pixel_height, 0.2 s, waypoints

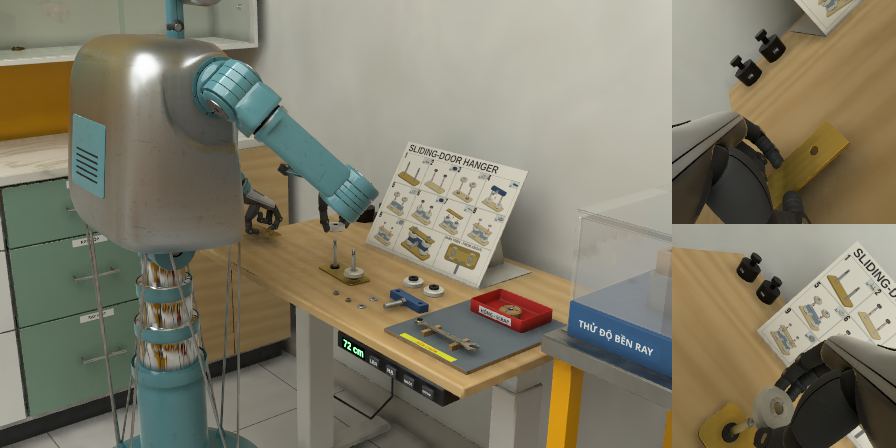R -2 630 1964, 0 100 0, 69 0 73, 40, tips 15 18 124, 21 74 125, 4 73 125. L -200 732 2191, 0 100 -1, -81 0 -59, 17, tips 17 -25 107, 18 -68 108, 6 -45 63. Base. Camera 749, 0 31 95, 100 0 0

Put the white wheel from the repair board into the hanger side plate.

R334231098500500500486t501515497i499489498m500495498 L262233018500500500486t500495498i501508496m500500501 B500499500
